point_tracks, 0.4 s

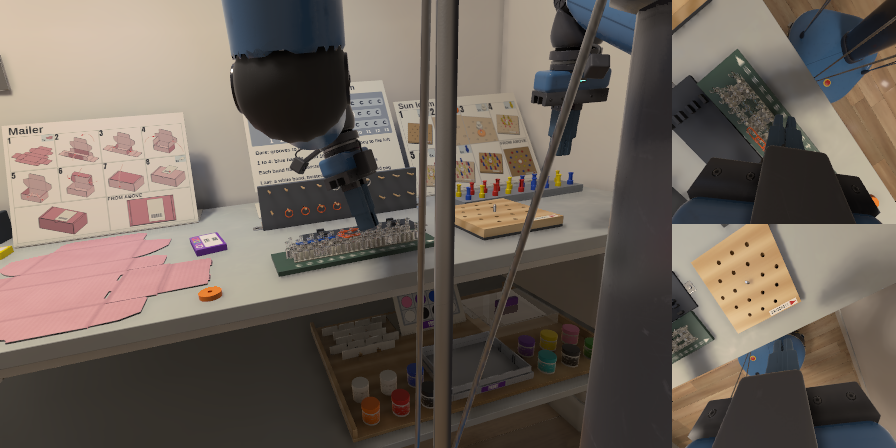R 380 -131 639, 8 91 42, 100 -7 -4, 2. L 54 -4 648, 34 93 12, -52 29 -80, 5. Base. Camera 250, -8 -96 -28
0: (571.3, 70.1, 0.589)
1: (552.3, 146.5, 0.639)
2: (565.3, 145.5, 0.638)
10: (342.7, 154.1, 0.634)
11: (362.8, 222.6, 0.638)
12: (369.5, 218.4, 0.658)
base: (0.000, 0.000, 0.000)

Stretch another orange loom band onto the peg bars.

0: (571.3, 70.0, 0.588)
1: (551.0, 146.6, 0.639)
2: (566.5, 145.3, 0.638)
10: (322.9, 161.0, 0.619)
11: (359.5, 223.1, 0.637)
12: (360.5, 217.2, 0.663)
